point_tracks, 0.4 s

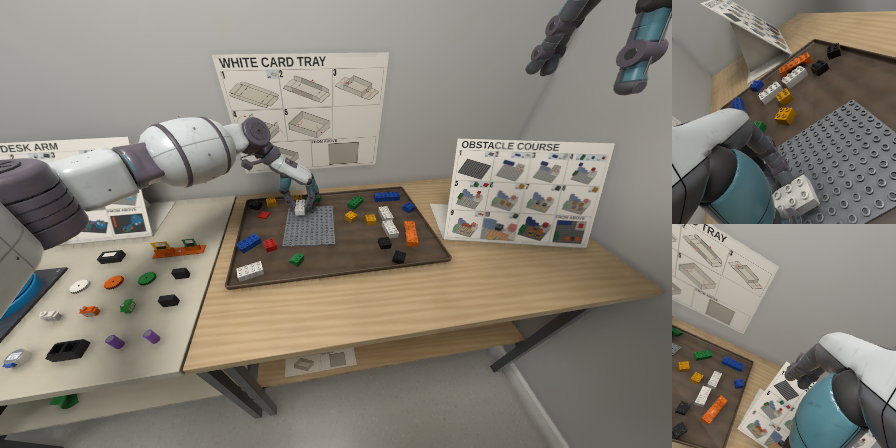R 310 -200 285, 0 75 66, 3 -66 75, 119, tips 21 -14 152, 30 130 154, 6 130 155. L -122 -71 768, 0 75 66, -100 4 -4, 26, tips 21 -34 153, 30 -79 154, 6 -80 154. Base. Head 2 41. Camera 506, 0 -75 -66
0: (672.0, -92.1, 0.206)
1: (631.1, 75.1, 0.233)
2: (542.3, 60.0, 0.337)
3: (0.021, -0.014, 0.152)
4: (0.030, 0.130, 0.154)
5: (0.006, 0.130, 0.155)
10: (295.3, 170.6, 0.690)
11: (292.7, 202.6, 0.767)
12: (306.1, 202.2, 0.769)
13: (0.021, -0.034, 0.153)
14: (0.030, -0.079, 0.154)
15: (0.006, -0.080, 0.154)
base: (0.000, 0.000, 0.000)
head: (0.032, 0.720)

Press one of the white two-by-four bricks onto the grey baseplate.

0: (671.1, -91.4, 0.207)
1: (630.4, 75.2, 0.234)
2: (542.0, 60.2, 0.338)
10: (296.5, 173.7, 0.700)
11: (295.8, 205.1, 0.777)
12: (304.9, 204.7, 0.779)
13: (0.023, -0.058, 0.145)
14: (0.030, -0.063, 0.149)
15: (0.006, -0.072, 0.151)
